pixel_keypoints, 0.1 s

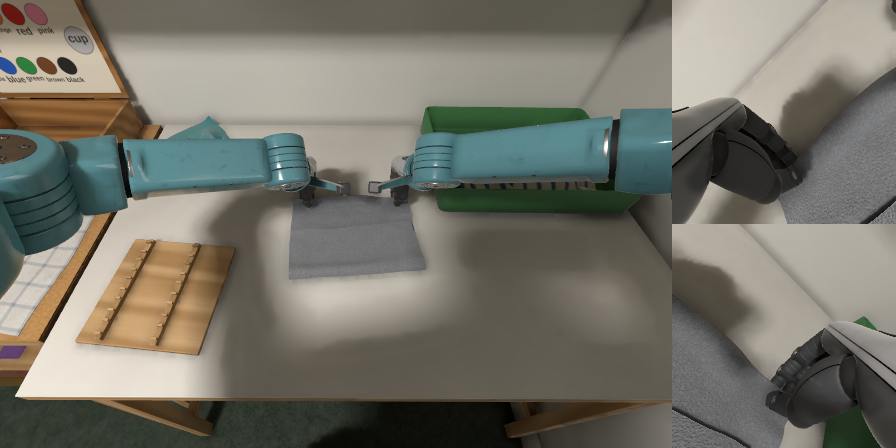R 128 -52 674, 0 61 79, 0 -79 61, 1, tips 16 40 122, 20 57 125, 4 56 124. L -58 -50 673, 0 61 79, 0 79 -61, 1, tips 16 -40 123, 20 -56 125, 4 -56 125. Base. Head 0 52. Camera 519, 0 -62 -78

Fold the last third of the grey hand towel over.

R572391476562462487560454481t502519492i499484494m500495497 L466393475471463485472455479t503479491i500516493m500507497 B500500500
